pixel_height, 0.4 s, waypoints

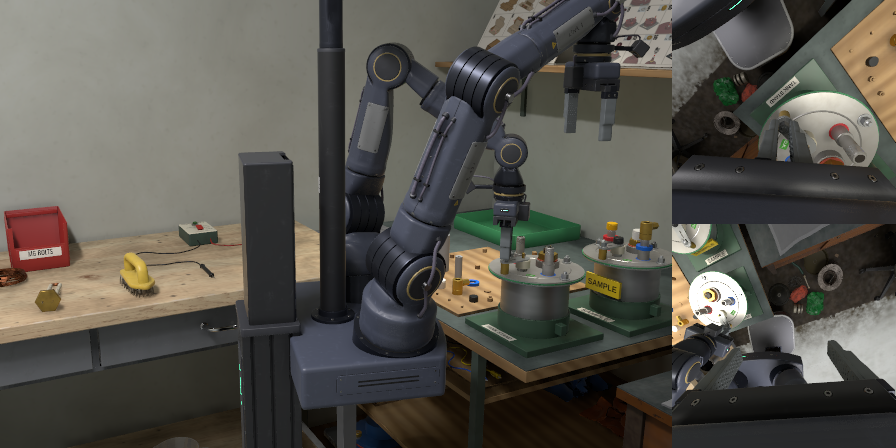R 455 160 1313, 0 100 0, 20 0 -98, 110. L 368 450 1515, 0 100 0, 35 0 94, 13. Base. Camera 655, 0 25 97, 100 1 0

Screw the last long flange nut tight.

R586129495500500500500 L504252204500512500487 B500500500
